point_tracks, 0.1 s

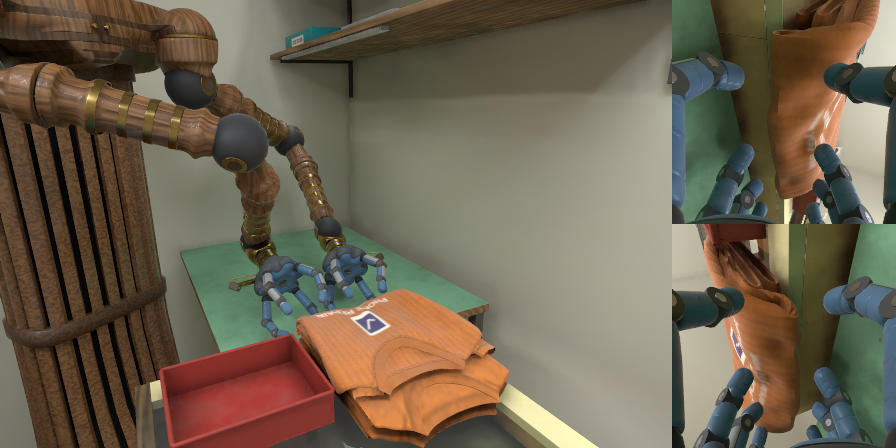R -77 209 972, 50 57 -64, 50 41 76, 100, tips 0 -60 179, 59 0 179, 0 60 179, -60 0 179. L 64 190 1039, 31 60 -73, 76 -62 -19, 99, tips 0 60 179, 60 0 179, 0 -59 179, -59 0 179. Base. Camera 1377, -3 -96 -28
0: (279.3, 279.6, 1.050)
1: (285.9, 307.4, 0.927)
2: (315.3, 320.3, 1.018)
3: (0.000, -0.060, 0.179)
4: (0.059, 0.000, 0.179)
5: (0.000, 0.060, 0.179)
6: (-0.060, 0.000, 0.179)
10: (345.0, 267.3, 1.127)
11: (380.1, 286.3, 1.028)
12: (342.4, 314.7, 1.050)
13: (0.000, 0.060, 0.179)
14: (0.060, 0.000, 0.179)
15: (0.000, -0.059, 0.179)
16: (-0.059, 0.000, 0.179)
base: (0.000, 0.000, 0.000)

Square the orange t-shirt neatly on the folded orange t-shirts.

0: (280.4, 281.8, 1.045)
1: (287.0, 309.0, 0.921)
2: (316.8, 322.5, 1.011)
5: (0.000, 0.059, 0.179)
10: (346.1, 269.2, 1.121)
11: (381.5, 287.6, 1.021)
12: (343.7, 316.7, 1.042)
